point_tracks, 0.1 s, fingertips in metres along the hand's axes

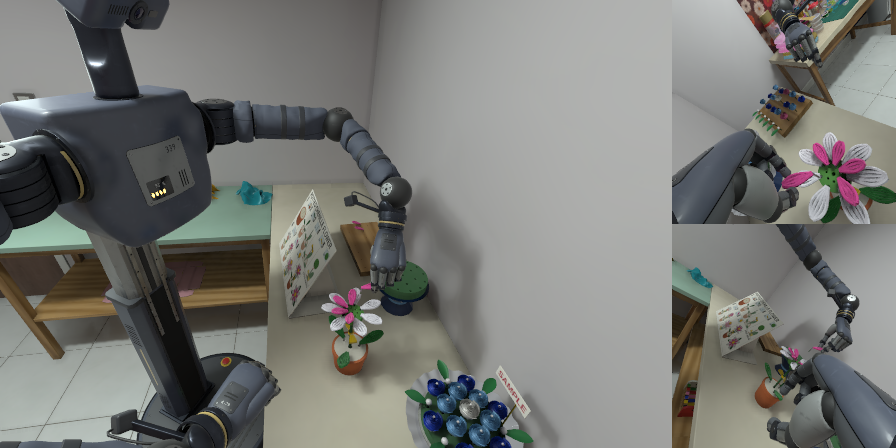R -143 303 540, 12 56 82, 37 -79 49, 18, tips 15 24 124, 15 70 125, 6 44 74, -10 40 66, -22 39 59. L 94 144 710, -6 84 55, 18 -53 83, 5, tips 16 -32 124, 16 -59 125, 6 -44 71, -10 -41 63, -21 -39 57. Base. Camera 802, 5 -84 -53
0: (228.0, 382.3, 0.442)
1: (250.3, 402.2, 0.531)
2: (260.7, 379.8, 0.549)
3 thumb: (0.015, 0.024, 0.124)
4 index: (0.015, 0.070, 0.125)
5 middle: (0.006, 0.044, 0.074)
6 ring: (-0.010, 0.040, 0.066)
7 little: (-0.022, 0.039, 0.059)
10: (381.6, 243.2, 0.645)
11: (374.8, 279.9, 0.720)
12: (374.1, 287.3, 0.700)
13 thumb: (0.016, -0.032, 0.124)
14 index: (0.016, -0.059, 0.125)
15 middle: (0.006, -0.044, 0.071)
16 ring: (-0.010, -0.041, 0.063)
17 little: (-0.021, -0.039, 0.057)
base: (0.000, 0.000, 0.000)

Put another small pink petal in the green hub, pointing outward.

0: (227.8, 382.6, 0.442)
1: (250.1, 402.3, 0.531)
2: (260.5, 380.2, 0.549)
6 ring: (-0.010, 0.040, 0.065)
10: (380.0, 249.1, 0.630)
11: (374.8, 288.3, 0.700)
12: (371.9, 293.7, 0.685)
13 thumb: (0.016, -0.035, 0.124)
14 index: (0.016, -0.056, 0.124)
15 middle: (0.007, -0.043, 0.071)
